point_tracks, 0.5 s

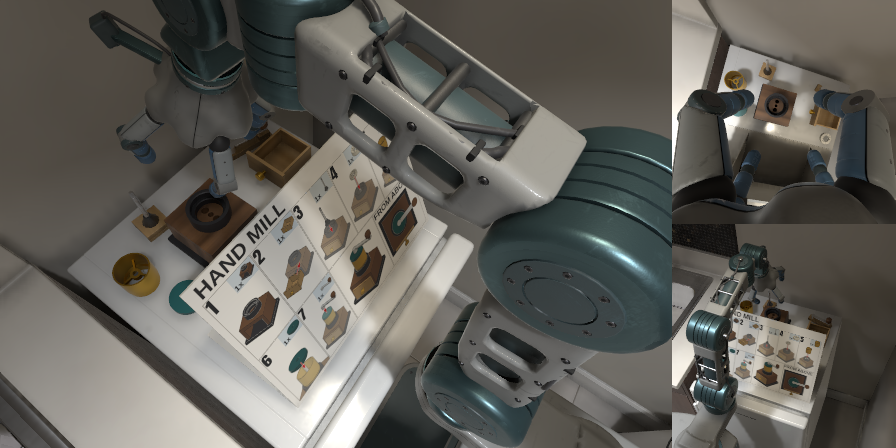R -171 -105 515, -34 23 91, 86 -31 40, 108, tips 0 -64 157, 64 0 158, 0 64 158, -64 0 158. Base. Camera 696, 5 -49 -87
0: (203.8, 89.2, 0.406)
1: (145.8, 152.1, 0.489)
2: (247.2, 128.7, 0.541)
3: (0.000, -0.064, 0.157)
4: (0.064, 0.000, 0.158)
5: (0.000, 0.064, 0.158)
6: (-0.064, 0.000, 0.158)
base: (0.000, 0.000, 0.000)

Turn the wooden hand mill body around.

0: (173.2, 125.3, 0.504)
1: (152.0, 193.3, 0.593)
2: (234.0, 165.8, 0.627)
3: (0.000, -0.061, 0.157)
4: (0.061, 0.000, 0.158)
5: (0.000, 0.061, 0.158)
6: (-0.061, 0.000, 0.158)
